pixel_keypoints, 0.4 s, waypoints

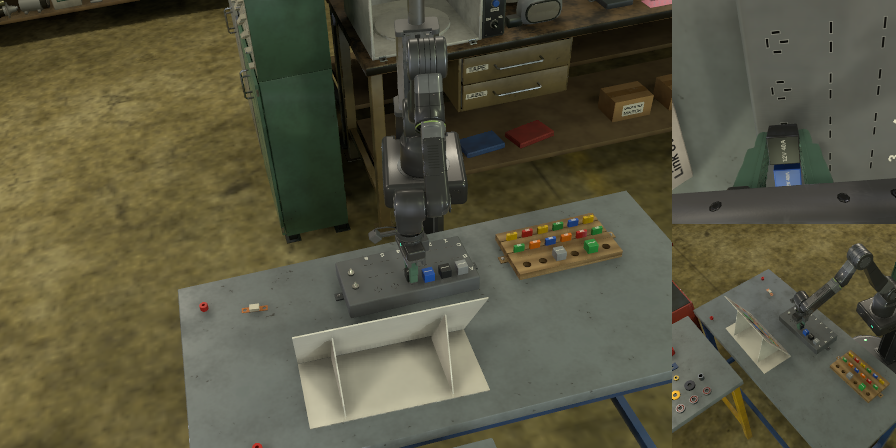R 193 126 1884, 10 76 64, -22 -61 76, 27. Base. Camera 1406, -9 -76 -64

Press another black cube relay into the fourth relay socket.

R573521502575578508573570497 B500500500
